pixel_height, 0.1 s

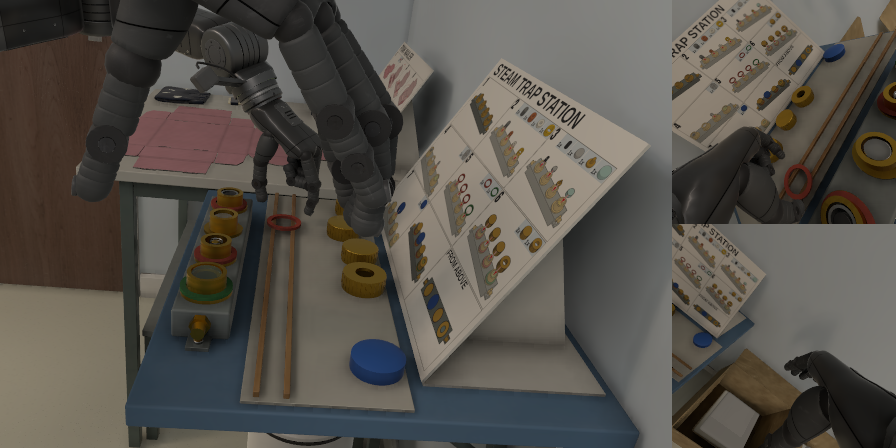R -37 103 261, 0 100 0, 99 0 12, 96, tips 15 -12 123, 21 106 124, 4 106 125, -13 107 122, -28 104 102. L -35 337 814, 0 100 0, -92 0 39, 40, tips 15 -9 124, 15 -84 126, 6 -44 74, -10 -40 66, -22 -39 60. Base. Camera 386, 5 41 91, 99 -11 0

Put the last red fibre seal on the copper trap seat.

R229183283 L284202044500500500499t500500500i500500500m500500500r500500499l500500500 B500500500
